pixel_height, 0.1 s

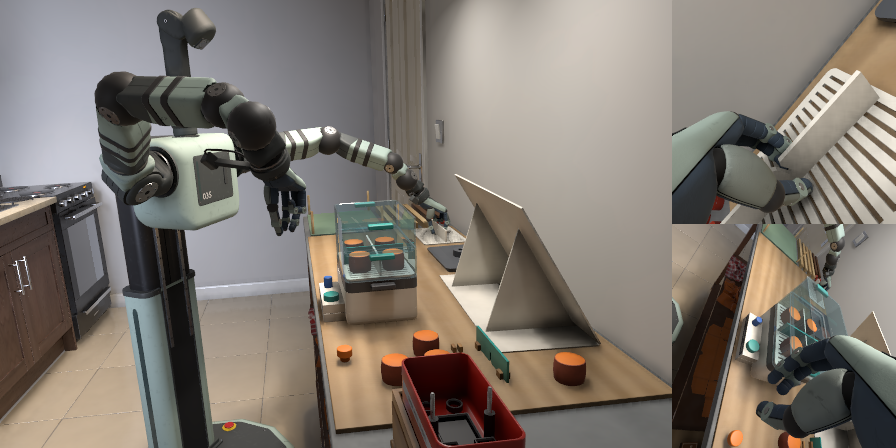R -102 202 848, -3 100 0, 41 1 91, 17, tips 13 25 104, 20 54 105, 5 54 105, -8 33 55. L 316 432 1647, 1 100 -1, -100 1 -9, 18, tips 13 -24 105, 20 -54 105, 6 -55 105, -8 -34 55. Base. Camera 462, -1 23 97, 100 6 0

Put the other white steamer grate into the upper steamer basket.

R283226260500500500500t500500500i500500500m500500500r500500499 L437229030500500500494t500495500i500504500m500503500r500500500
